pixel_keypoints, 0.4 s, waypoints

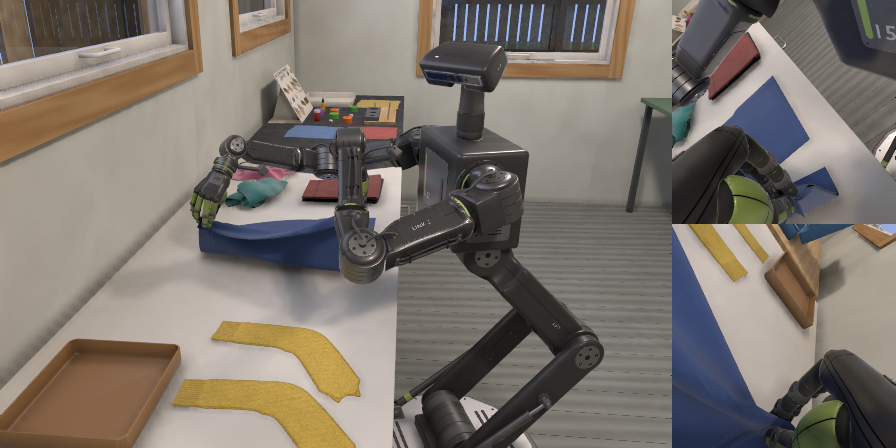R -347 -3 1628, -31 91 27, -13 24 -96, 2, tips 15 34 125, 21 49 125, 9 51 127, -13 48 122, -27 49 109. L 60 -28 1499, 1 95 30, -13 30 -95, 0, tips 10 -43 124, 19 -54 125, 3 -56 125, -13 -50 122, -28 -51 109. Base. Camera 1534, 0 -93 -38

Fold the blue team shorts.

R384436500373496497371497502t504538481i498479489m496486493r500500500l500501500 L523413499523483499523480499t510466481i501519491m502513494r501502500l500500500 B500500500
